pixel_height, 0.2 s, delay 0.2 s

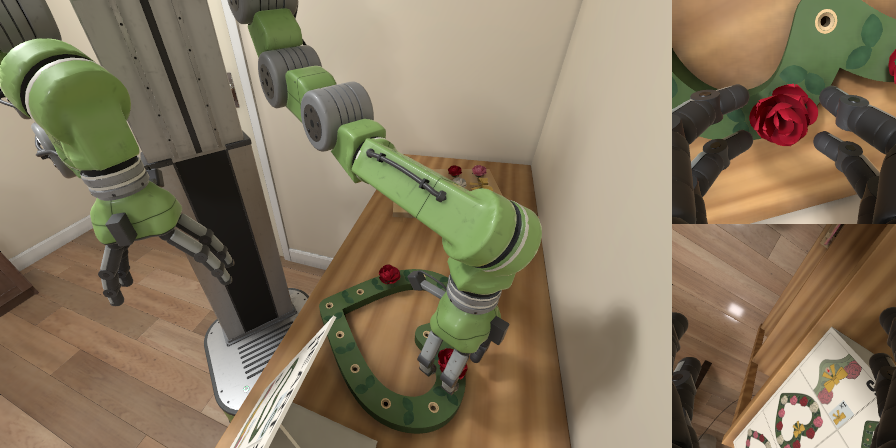R -261 303 315, 0 100 0, 98 0 18, 126, tips 18 -74 147, 18 74 147, -18 74 147, -18 -74 147. L 144 464 261, 0 100 0, 75 0 66, 47, tips 19 31 147, 18 -32 147, -18 -31 146, -18 31 147. Base. Camera 512, -5 58 81, 100 8 0

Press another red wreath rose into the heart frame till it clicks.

R173277209 L455353065500500500501t500500500i500500500m500499500r500500500 B500500500
